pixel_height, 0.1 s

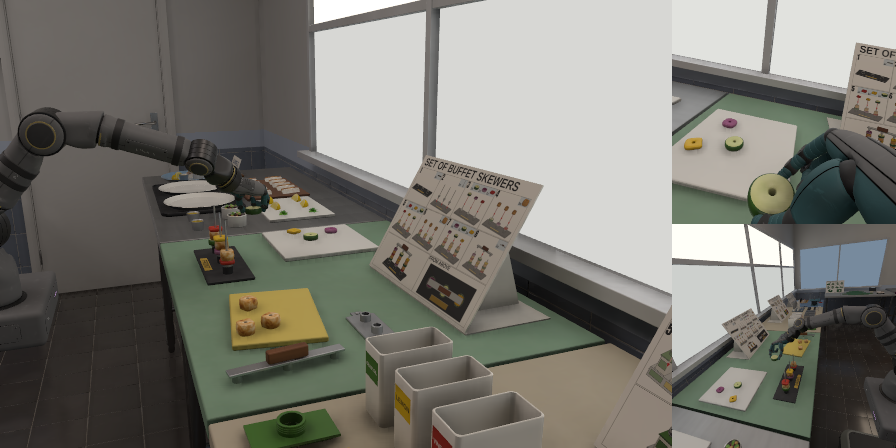R -204 332 1428, -7 82 57, 99 -1 13, 24, tips 13 13 104, 13 62 105, 5 37 57. Base. Camera 473, 0 25 97, 100 1 0

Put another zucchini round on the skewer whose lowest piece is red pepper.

R236203166500484501485t500505499i501495499m500500500 B500500500
